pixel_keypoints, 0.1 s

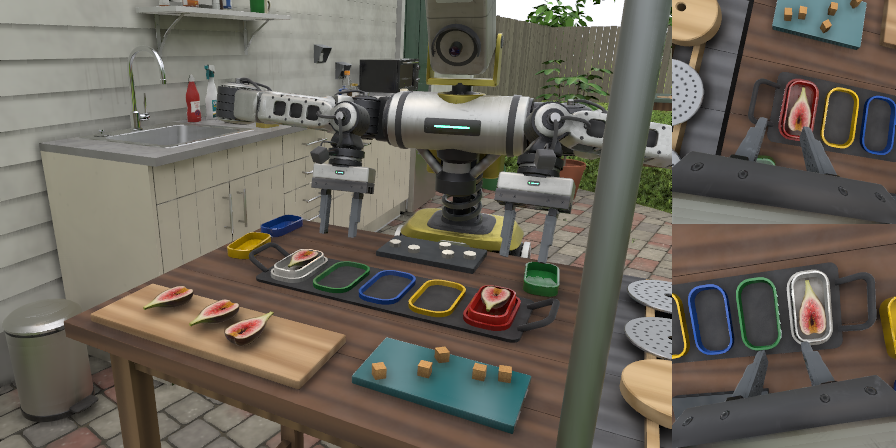R 4 10 1033, -11 99 6, -93 -12 36, 47. L 296 45 853, -20 98 -5, -87 -15 48, 47. Base. Camera 407, 0 -95 -31

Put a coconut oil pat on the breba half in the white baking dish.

R538409506551503522520499514 L725403473690511498733523496 B500500500
